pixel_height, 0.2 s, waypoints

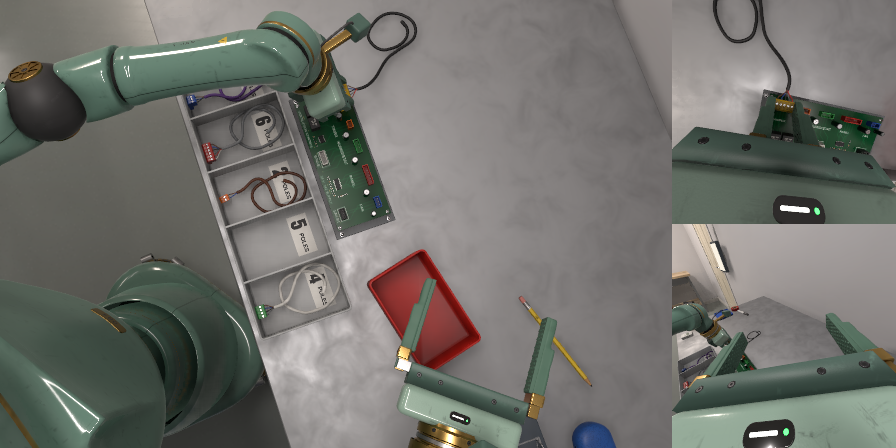R 156 549 -27, 34 14 93, 94 -13 -32, 110. L 17 812 293, 36 93 11, 33 -2 -94, 24. Camera 870, 1 99 11, 100 -1 0

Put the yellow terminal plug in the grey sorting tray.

R485310321 L340084090500500500476
